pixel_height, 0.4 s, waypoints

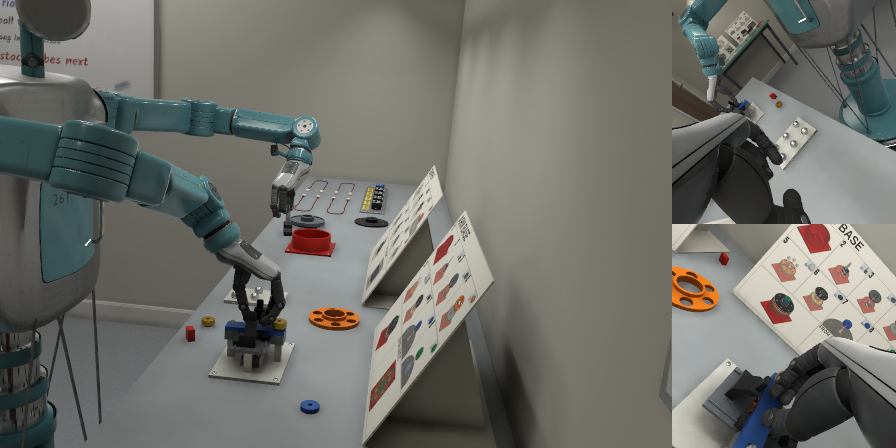R -108 446 1087, 0 100 0, 99 0 -11, 15, tips 16 32 125, 24 60 125, 7 63 126. L -104 387 1569, 0 100 0, 28 0 96, 20, tips 17 -22 106, 17 -72 107, 6 -43 74. Base. Camera 533, 2 24 97, 100 -7 0

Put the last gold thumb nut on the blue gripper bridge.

R244272153500499500522t499489500i501512500m500510499 L281216146500500500501t500500500i500500500m500500500 B500500500
